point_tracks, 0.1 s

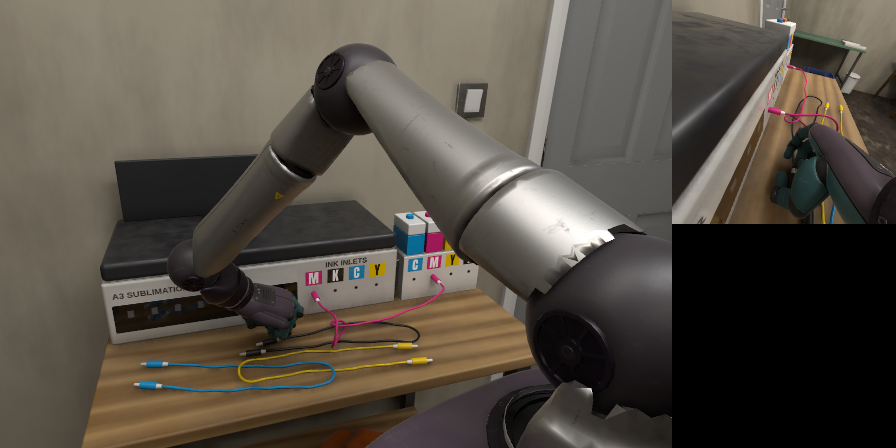R -117 190 839, -9 70 71, 99 -4 17, 10, tips 18 29 107, 18 65 108, 6 44 75, -10 40 66, -21 39 60. Base. Camera 1296, 2 -94 -35
0: (271.5, 286.3, 0.754)
1: (264.0, 325.9, 0.836)
2: (280.3, 324.6, 0.841)
3: (0.018, 0.029, 0.107)
4: (0.018, 0.065, 0.108)
5: (0.006, 0.044, 0.075)
6: (-0.010, 0.040, 0.066)
7: (-0.021, 0.039, 0.060)
base: (0.000, 0.000, 0.000)

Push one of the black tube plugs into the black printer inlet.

0: (278.1, 283.1, 0.757)
1: (264.8, 326.1, 0.832)
2: (280.6, 323.0, 0.842)
5: (0.006, 0.044, 0.074)
7: (-0.021, 0.039, 0.059)
